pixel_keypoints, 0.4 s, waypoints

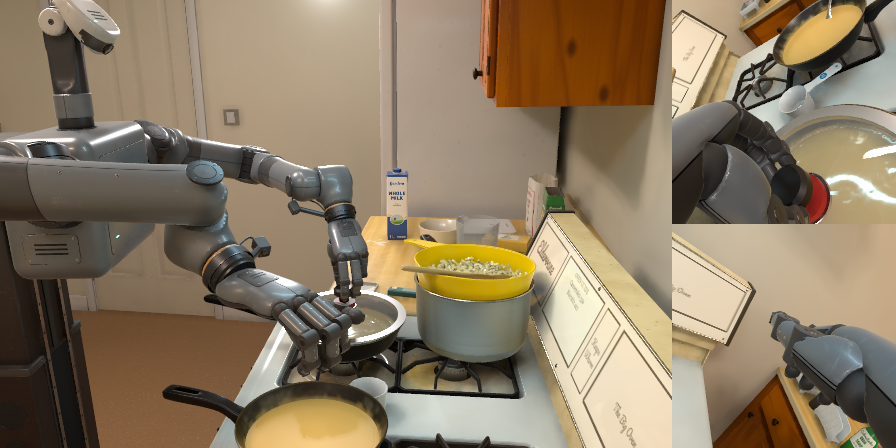R -29 165 671, 33 94 -1, 67 -25 -70, 0, tips 66 95 79, 27 81 104, 6 85 110, -16 79 105. L 17 129 1191, 4 96 28, -31 -26 92, 31, tips 17 -22 123, 26 -71 125, 6 -69 124, -13 -40 59. Base. Camera 1507, -3 -96 -28

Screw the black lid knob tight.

R439566500t500500500i500500500m500500500r500500500 L505508499509588494506599504t502478494i499514496m500509497r500499499
